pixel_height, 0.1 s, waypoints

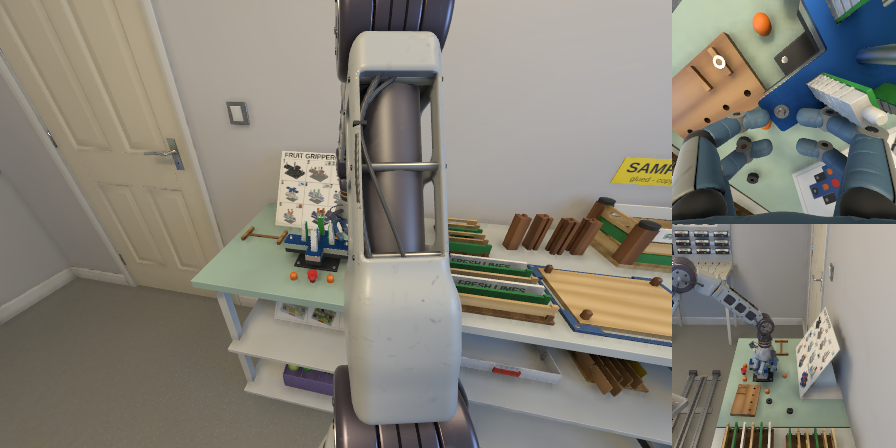R 46 434 620, 3 100 0, -69 2 72, 26, tips 18 -21 131, 18 21 131, -18 21 130, -18 -21 130. Base. Head -52 31. Camera 511, 0 51 86, 100 0 0

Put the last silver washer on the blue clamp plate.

R350236091500500502501t500500500i500500500m500500500r500500500 B500500500 E502501
